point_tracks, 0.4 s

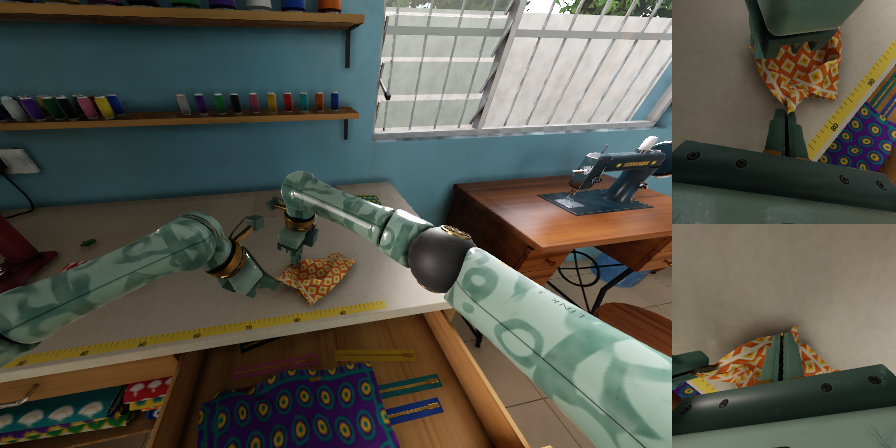R -106 92 592, -17 77 62, 34 -54 77, 2. L -144 133 505, 38 52 76, 64 44 -62, 2. Base. Head -10 35. Camera 586, 0 -82 -57
0: (298.2, 222.7, 0.518)
1: (292.9, 260.5, 0.583)
2: (296.9, 255.0, 0.600)
10: (231.9, 261.5, 0.413)
11: (273.3, 285.1, 0.498)
12: (268.8, 279.2, 0.512)
base: (0.000, 0.000, 0.000)
head: (-0.174, 0.612)

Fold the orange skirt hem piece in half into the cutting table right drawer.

0: (301.8, 212.3, 0.488)
1: (295.9, 252.5, 0.556)
2: (300.9, 247.1, 0.572)
10: (229.5, 248.1, 0.393)
11: (273.0, 276.8, 0.475)
12: (269.3, 271.0, 0.489)
head: (-0.176, 0.612)
